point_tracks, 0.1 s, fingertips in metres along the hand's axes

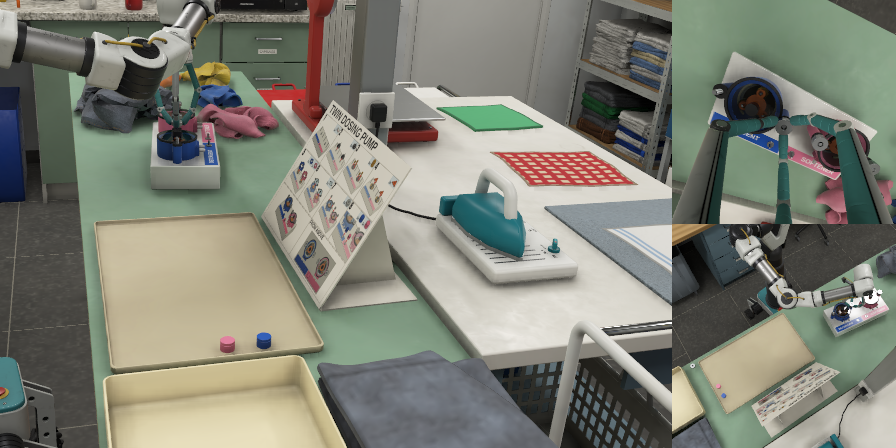R -387 -250 2056, -7 91 41, -14 -41 90, 21, tips 0 -16 199, 14 8 199, -15 8 199. Base. Camera 752, 7 -91 -40
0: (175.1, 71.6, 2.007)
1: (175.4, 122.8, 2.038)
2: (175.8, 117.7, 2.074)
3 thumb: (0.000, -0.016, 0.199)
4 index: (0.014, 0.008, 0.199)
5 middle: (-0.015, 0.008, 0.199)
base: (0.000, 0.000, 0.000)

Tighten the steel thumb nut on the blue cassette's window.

0: (175.1, 71.6, 2.007)
1: (175.8, 121.8, 2.045)
2: (175.4, 118.6, 2.067)
3 thumb: (0.000, -0.011, 0.197)
4 index: (0.008, 0.006, 0.197)
5 middle: (-0.008, 0.004, 0.197)
